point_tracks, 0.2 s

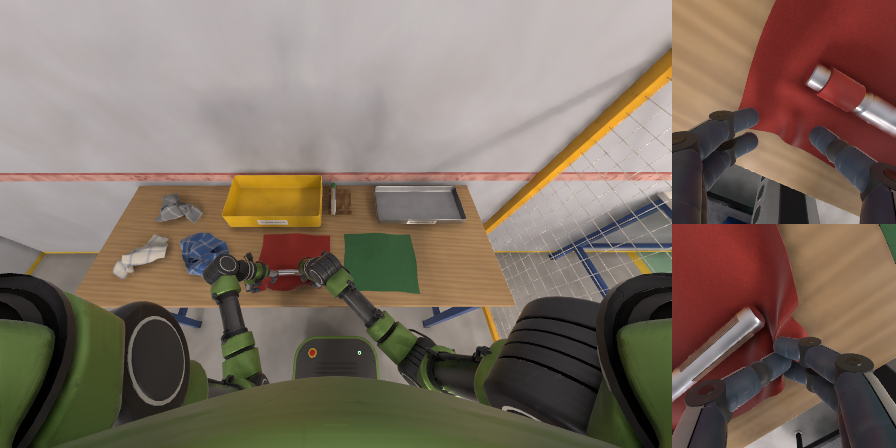R -85 218 866, 2 53 85, 83 46 -31, 0, tips 0 -3 141, 12 1 143, -12 5 144. L -274 230 860, -1 53 84, 91 -34 23, 42, tips 0 30 145, 12 -29 147, -12 -29 147. Base. Head 0 58. Camera 882, 0 -53 -85
0: (309.5, 268.1, 0.764)
1: (311.0, 278.0, 0.869)
2: (315.2, 280.8, 0.862)
3: (0.000, -0.003, 0.141)
4: (0.012, 0.001, 0.143)
5: (-0.012, 0.005, 0.144)
10: (254.6, 271.9, 0.759)
11: (271.5, 279.7, 0.867)
12: (255.6, 286.1, 0.853)
13: (0.000, 0.030, 0.145)
14: (0.012, -0.029, 0.147)
15: (-0.012, -0.029, 0.147)
base: (0.000, 0.000, 0.000)
head: (-0.001, 1.014)

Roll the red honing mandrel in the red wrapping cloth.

3: (0.000, 0.016, 0.129)
4: (0.012, -0.013, 0.135)
5: (-0.012, -0.012, 0.135)
10: (254.9, 272.4, 0.763)
11: (271.7, 280.1, 0.871)
12: (255.8, 286.5, 0.857)
13: (0.000, 0.029, 0.145)
